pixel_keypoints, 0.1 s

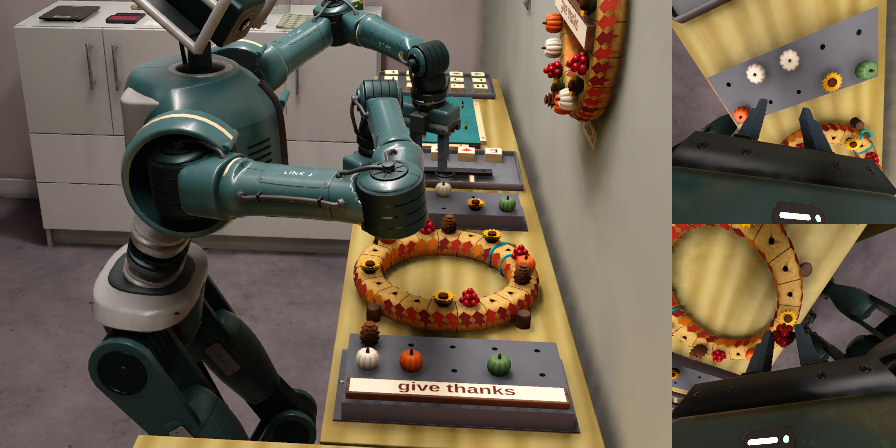R 67 -4 1495, 0 91 42, -80 25 -55, 30. L 183 -121 1766, 6 87 48, 79 25 -56, 46. Base. Camera 769, 0 -90 -43

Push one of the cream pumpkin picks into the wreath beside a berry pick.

R537389521540486515530491526 L582318526595410523567398523 B500500500
